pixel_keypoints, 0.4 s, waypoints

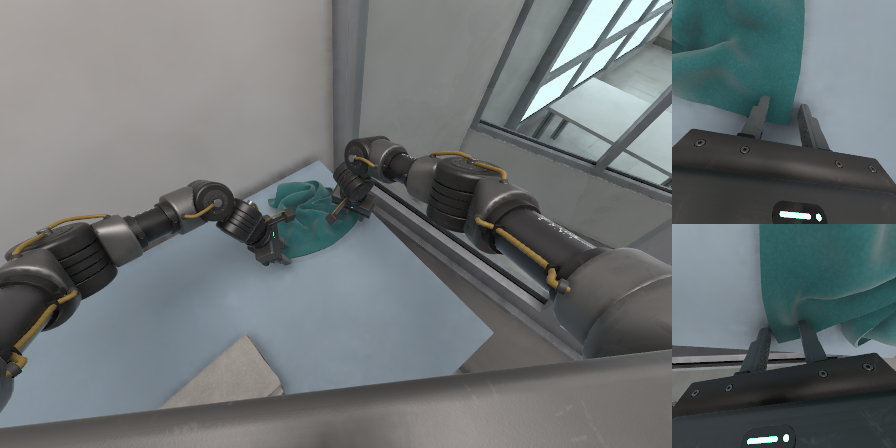R 53 -30 902, 6 34 94, -89 -41 21, 39. L -137 79 829, 32 41 85, 23 84 -50, 39. Base. Head -6 56. Camera 1550, 0 -56 -83

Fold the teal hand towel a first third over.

R517458507525489507509478505 L425517505450555507447530502 B500500500
